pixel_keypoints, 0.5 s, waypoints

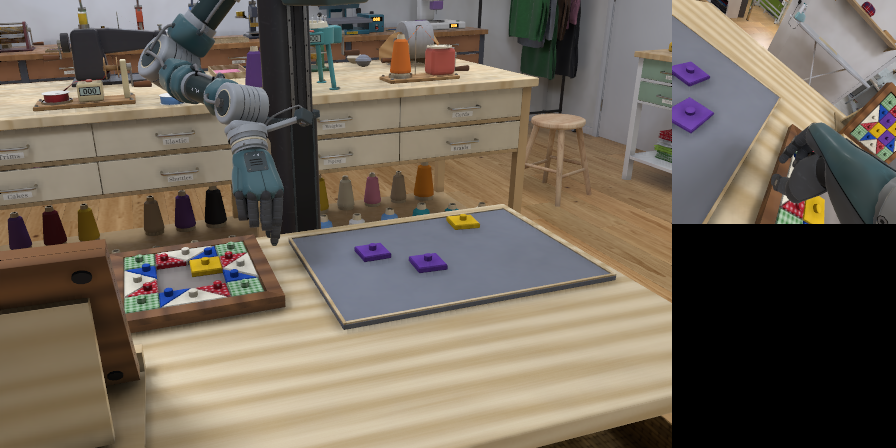R -105 16 1045, 5 93 36, 28 33 -90, 8, tips 15 30 125, 15 63 125, 7 43 74, -10 40 66, -22 39 58. Base. Camera 458, -2 -93 -36

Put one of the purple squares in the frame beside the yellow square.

R526406528527505525530512529t500500499i500501500m500500500r500501500l501500501 B500500500
